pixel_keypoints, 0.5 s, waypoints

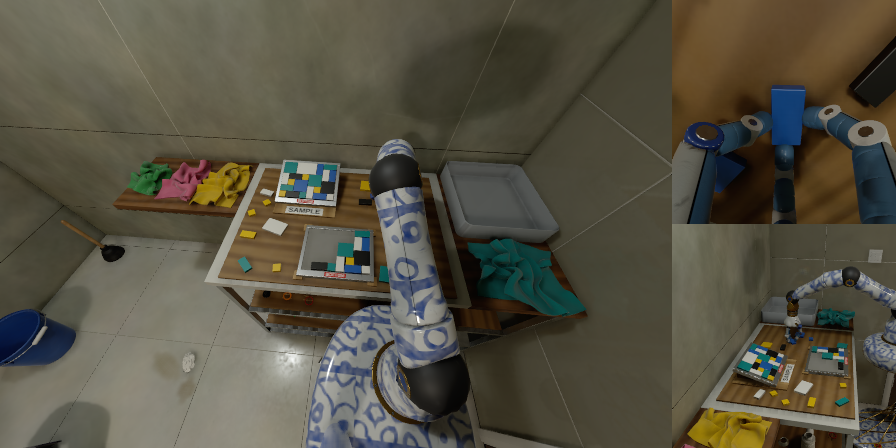R 208 -65 897, 0 59 80, -2 -80 59, 28, tips 0 -19 147, 23 12 148, -18 11 147. Base. Head 6 53. Camera 704, 0 -60 -80

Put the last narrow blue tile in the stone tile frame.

R555434463551473471550464462t500504498i492496497m504497498 B500500500
